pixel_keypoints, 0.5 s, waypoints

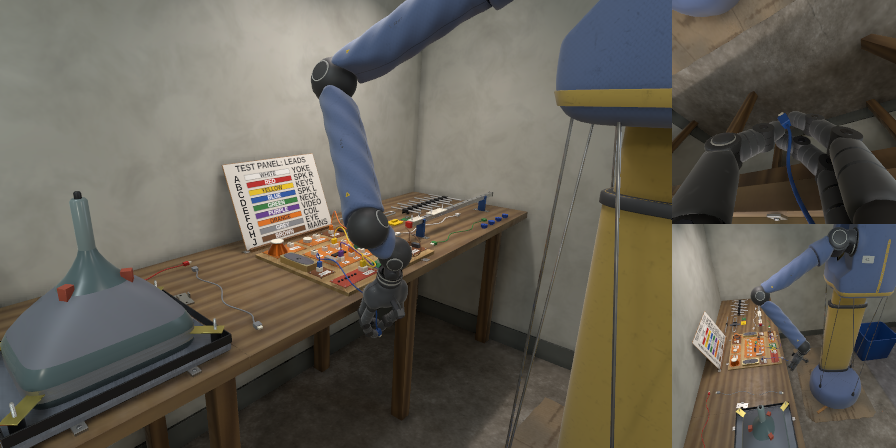R 111 268 1111, -8 77 64, -96 11 -25, 0, tips 0 -10 175, 15 14 179, -15 0 174. Base. Camera 1232, 0 -96 -29

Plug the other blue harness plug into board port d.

R550539477547590475542595470t500523487i500474488m500491495 B500500500
